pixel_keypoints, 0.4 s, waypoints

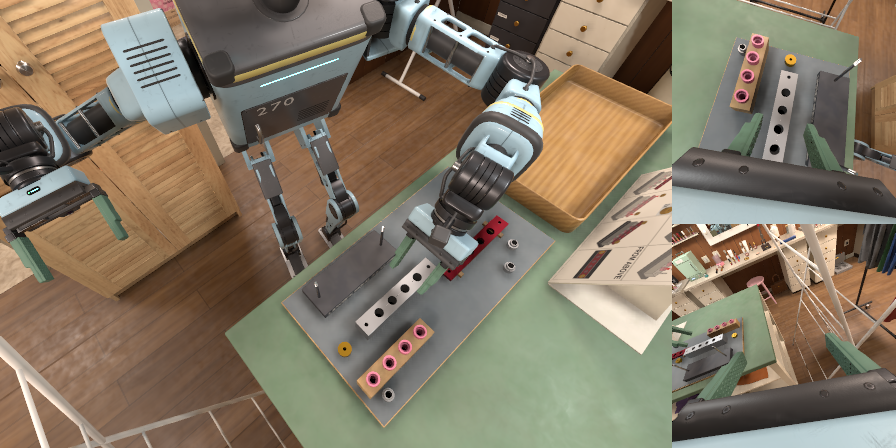R -388 44 526, 52 85 2, -84 52 -18, 110. L 136 92 629, -40 76 52, -66 -63 41, 58. Base. Camera 702, -5 -52 -85

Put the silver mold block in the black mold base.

R205442500 L593534562546581555576623556 B500500500
